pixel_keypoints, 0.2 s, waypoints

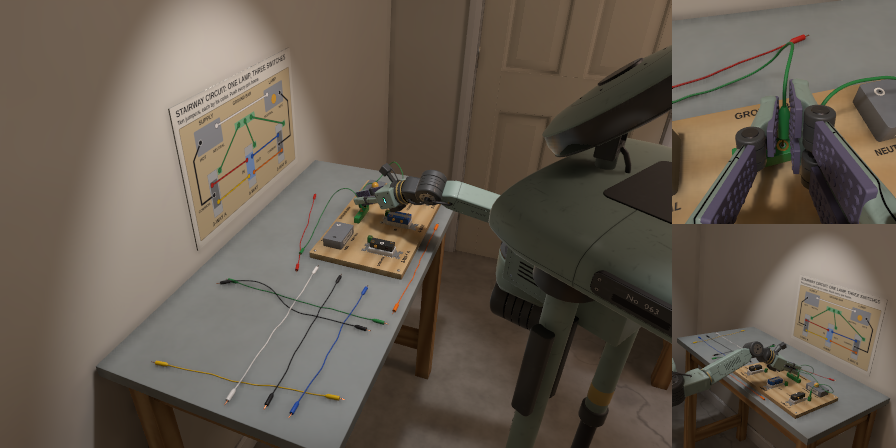R 73 -71 1503, -69 9 72, 62 -43 65, 7. Base. Camera 823, -2 -84 -54

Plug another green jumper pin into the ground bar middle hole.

R558456498524467500528462496 B500500500
